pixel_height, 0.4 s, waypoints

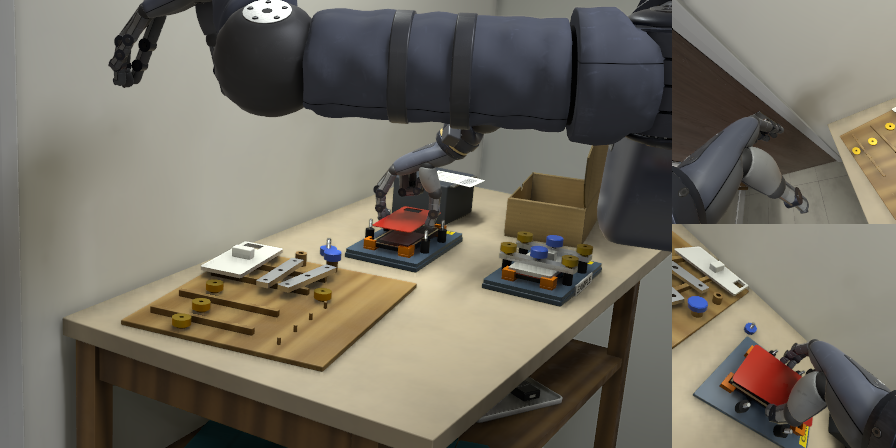R 150 519 1780, -2 100 1, -91 -3 42, 65, tips 15 8 124, 23 88 125, 6 88 126, -10 41 61, -21 40 55. L -164 221 1255, 0 100 0, 95 0 -30, 96, tips 15 12 123, 21 -106 124, 4 -106 125, -13 -107 122, -28 -104 102. Base. Camera 578, 2 29 96, 100 -6 0

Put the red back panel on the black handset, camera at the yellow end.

R406224043500504500486t500505500i500499500m500498500r500500500l501499501 L178079358 B500500499
